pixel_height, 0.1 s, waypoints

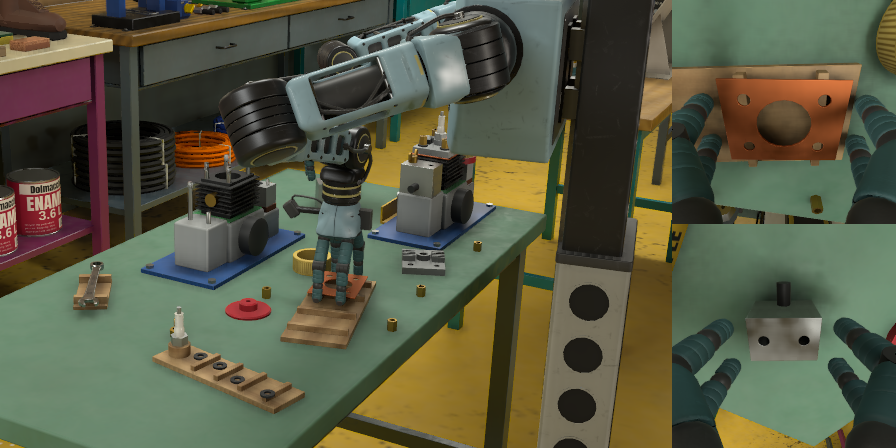R 15 574 2025, 0 100 0, -99 0 -15, 75, tips 19 -46 131, 19 46 131, -19 46 132, -19 -46 132. L 26 623 1565, 0 100 0, 24 0 97, 108, tips 19 62 131, 19 -62 131, -19 -62 131, -19 62 131. Base. Camera 648, 1 32 95, 100 -3 0

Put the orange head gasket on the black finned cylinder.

R333170074500500499501t500500500i500500500m500500500r500500500 L338282023500501501501t500500501i500500500m500500500r500500500 B500500501
